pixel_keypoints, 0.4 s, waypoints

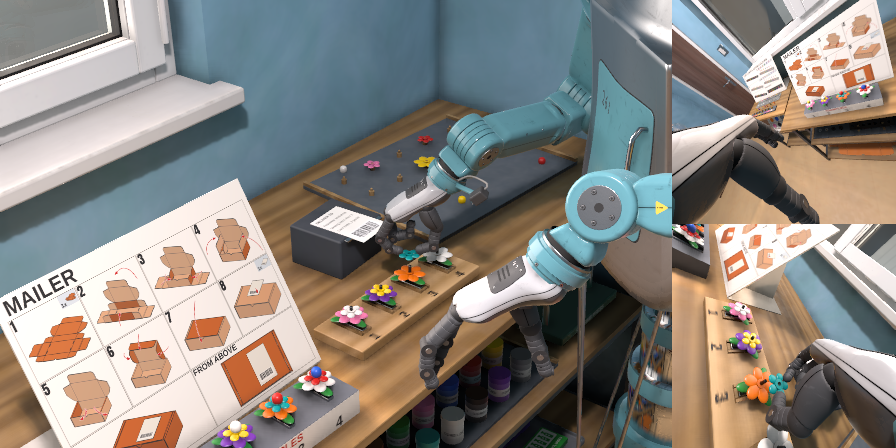R 120 51 1763, 4 87 49, -100 2 5, 9, tips 18 29 107, 18 63 108, 7 44 65. L 157 150 1108, 4 87 48, 100 -4 -1, 96, tips 15 12 123, 21 -106 124, 4 -106 125. Base. Camera 971, -4 -87 -49

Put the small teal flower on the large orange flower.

R572453495578550496566550495t500502499i501495498m500500500 B500500500
